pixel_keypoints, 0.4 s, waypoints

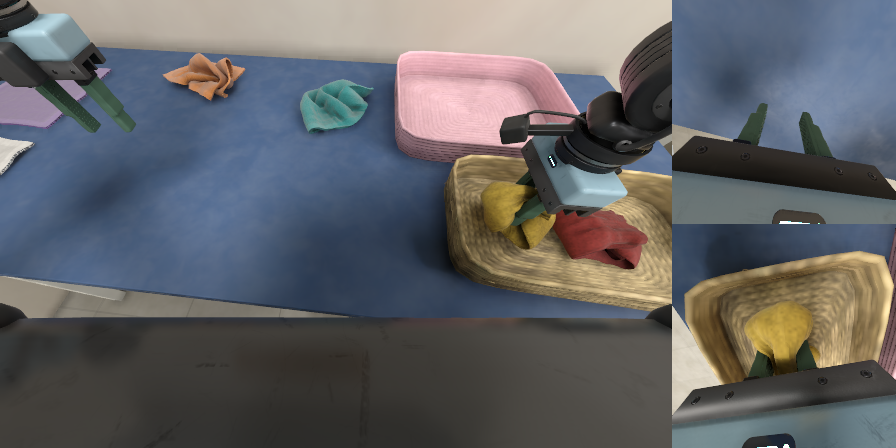R 286 -23 364, -1 48 88, 10 -87 48, 25. L -353 -157 344, 1 48 87, 100 -1 0, 46. Base. Head 0 61. Camera 377, 0 -48 -88

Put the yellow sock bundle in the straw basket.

R721422597663506575658478565 B500500500
